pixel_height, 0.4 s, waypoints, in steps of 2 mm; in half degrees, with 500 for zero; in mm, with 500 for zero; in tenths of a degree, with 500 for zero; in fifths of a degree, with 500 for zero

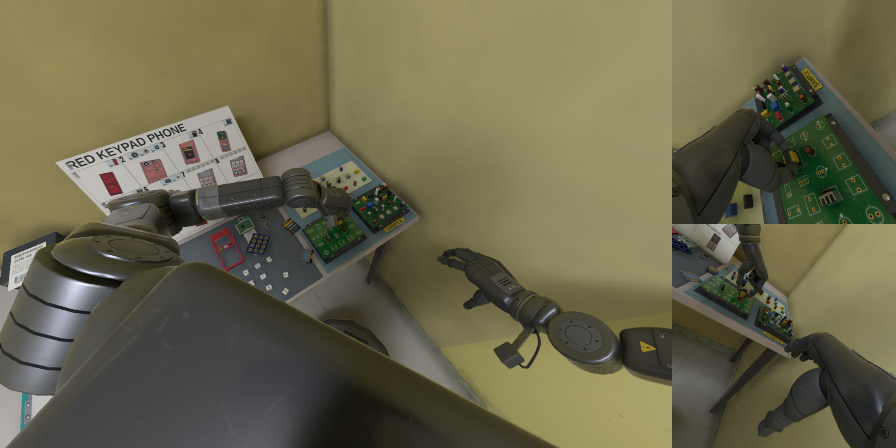R 278 518 167, -12 95 27, -37 -30 88, 96, tips 15 -12 123, 21 106 124, 4 106 125, -13 107 122, -28 104 102. L 8 576 381, 0 100 0, -81 0 -58, 10, tips 15 -28 124, 16 -62 125, 7 -45 62, -10 -42 56, -22 -41 51. Base. Head 26 57. Camera 1423, 0 85 53, 100 0 0

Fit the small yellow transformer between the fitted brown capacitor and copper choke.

R454280452 L338219421500500500490t501488497i501511497m500500500r500500500l501501500 B500500500
